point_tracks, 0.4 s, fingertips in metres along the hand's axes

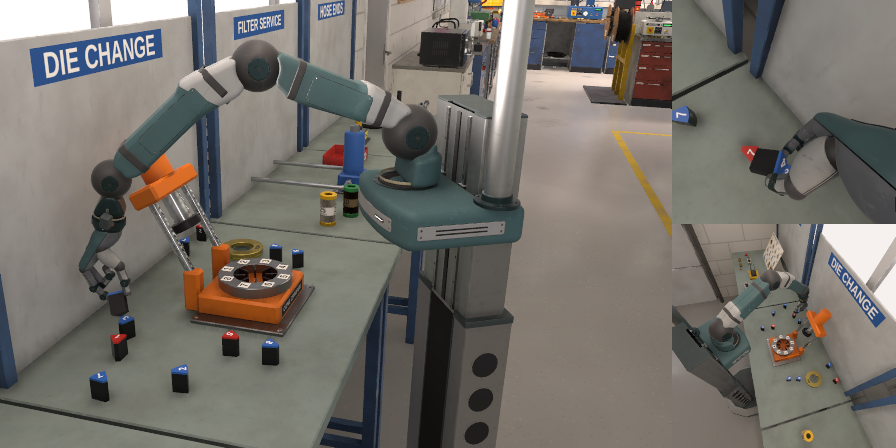R -444 141 1377, 45 86 21, -88 40 25, 14, tips 15 26 124, 15 66 125, 7 45 63. Base. Camera 754, 3 -94 -35
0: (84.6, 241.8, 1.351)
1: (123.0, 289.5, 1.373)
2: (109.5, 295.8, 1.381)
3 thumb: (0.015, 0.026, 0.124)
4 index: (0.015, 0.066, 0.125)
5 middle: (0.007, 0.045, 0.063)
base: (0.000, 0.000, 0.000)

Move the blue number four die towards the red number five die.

0: (105.8, 241.3, 1.405)
1: (136.1, 288.8, 1.383)
2: (133.8, 292.0, 1.399)
3 thumb: (0.017, 0.049, 0.116)
4 index: (0.018, 0.044, 0.117)
